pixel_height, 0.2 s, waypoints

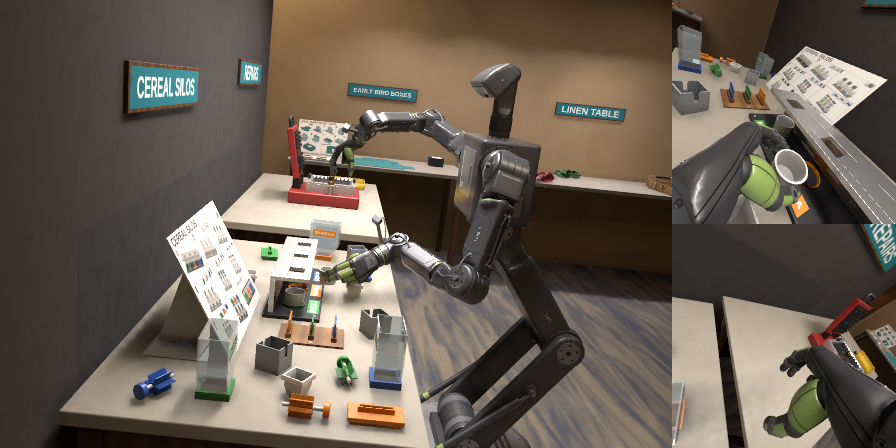R 55 312 2240, 1 100 0, -69 1 72, 68, tips 15 5 125, 24 88 126, 6 88 125, -10 40 66, -22 39 60. L 38 532 1693, -85 49 19, 22 0 98, 47, tips 15 -15 125, 23 -77 125, 6 -76 125, -10 -42 56, -22 -41 51. Base. Camera 605, 2 22 97, 99 -10 0

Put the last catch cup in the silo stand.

R341171293500500500501t500500500i500501500r500500500l500500500 L323277055500496500485t501483498i499509499m501508498r500500500l500500500 B500500500
